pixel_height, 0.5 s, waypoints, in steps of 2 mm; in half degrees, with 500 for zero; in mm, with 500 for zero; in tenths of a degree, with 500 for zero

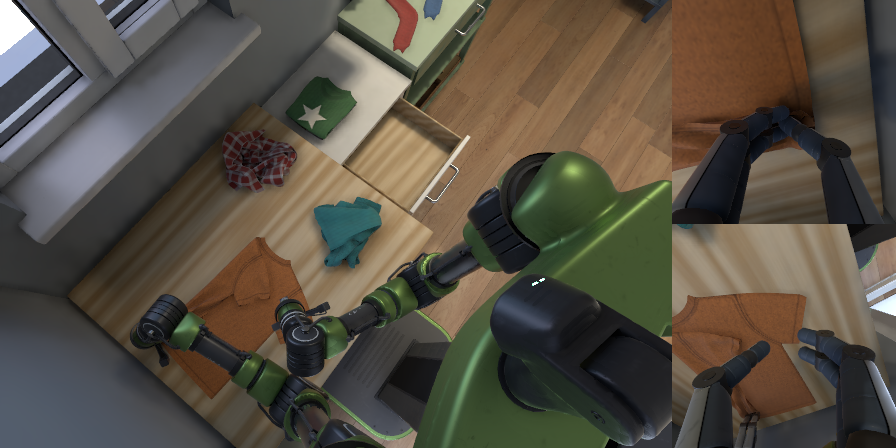R -71 1040 57, -3 100 0, 44 1 -90, 30, tips 0 -24 145, 12 23 147, -12 23 147. L -404 1139 33, 0 100 0, -91 0 -40, 0, tips 0 3 145, 12 -3 147, -12 -1 145. Base. Camera 1918, 3 96 28, 100 -3 0

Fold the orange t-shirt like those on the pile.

R293321439500499500501t500500500i500501500m500500500 L169334393500500500500t500475484i500521488m500517490 B499500501
